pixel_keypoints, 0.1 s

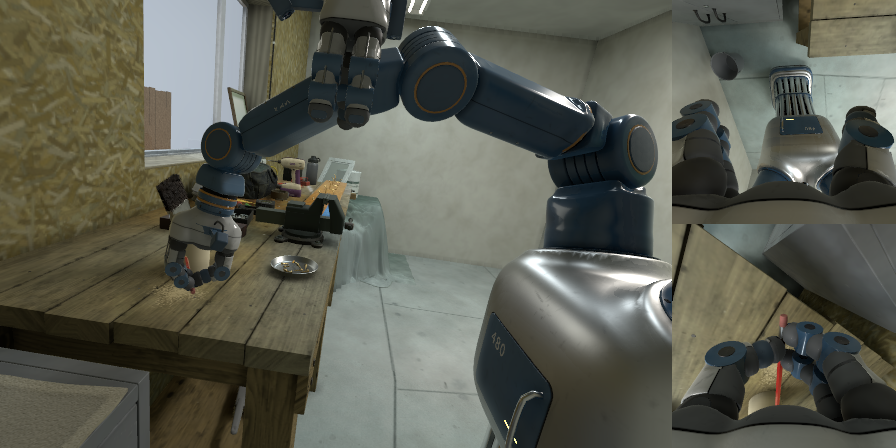R -234 87 556, -34 93 12, -82 -23 -52, 0, tips 0 -10 108, 15 8 112, -16 7 112. L 9 -118 348, -13 96 24, 7 -24 97, 115, tips 0 72 116, 15 -71 117, -15 -71 117. Camera 325, 13 -96 -24

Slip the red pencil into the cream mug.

R379474505364578501351575501t500508494i500492494m500494496 L525134500
